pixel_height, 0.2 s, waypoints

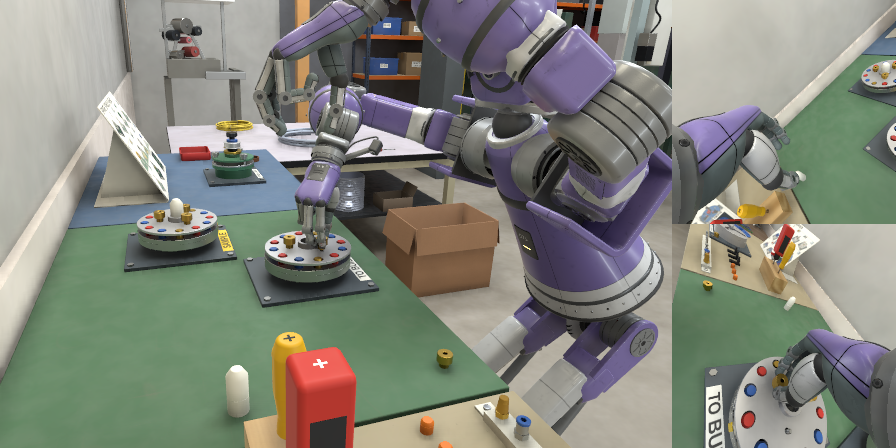R -20 345 874, 0 100 0, -38 0 -92, 14, tips 15 31 124, 24 61 126, 6 59 125, -10 43 56. L -35 93 613, 0 100 0, 99 0 10, 44, tips 15 -17 124, 24 -77 126, 6 -76 125, -10 -40 66. Base. Camera 436, 1 34 94, 100 -2 0

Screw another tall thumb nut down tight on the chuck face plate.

R321236091500518500486t501512497i498493498m500495498r500499501 L304122342500500500501t500500500m500500500r500500500 B500500500
